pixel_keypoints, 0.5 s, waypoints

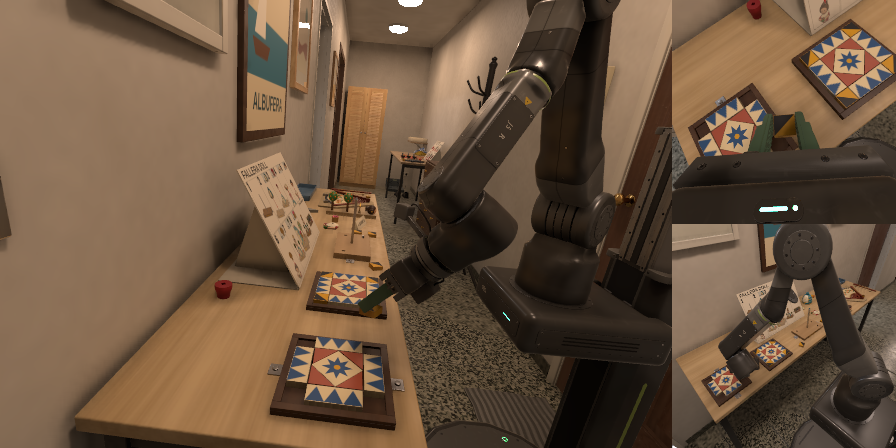R 63 133 597, -62 59 53, 57 -13 81, 29. Camera 389, 9 -95 -29

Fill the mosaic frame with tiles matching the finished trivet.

R590557506535628477536621444
